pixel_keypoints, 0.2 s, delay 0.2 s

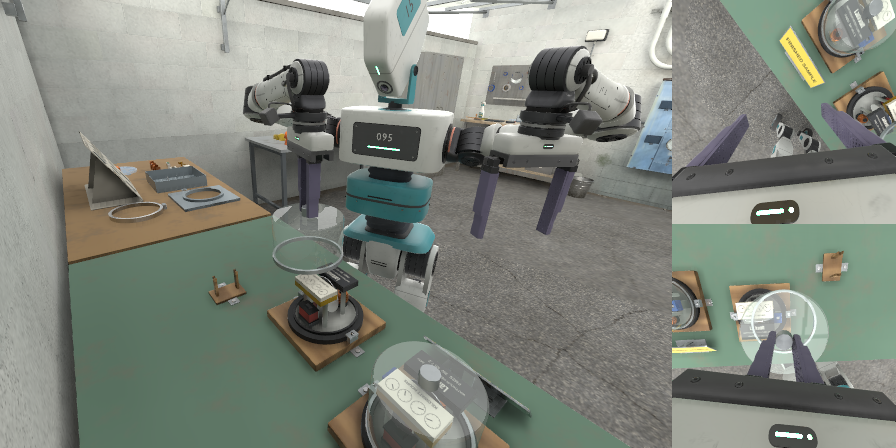R -60 -33 679, -4 91 42, -47 -38 80, 29. L 321 8 567, -3 91 41, -98 5 -18, 128. Base. Camera 1363, 3 -91 -41

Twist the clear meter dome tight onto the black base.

R491412422495504431486493423 L692408500637508500708502500 B500500500
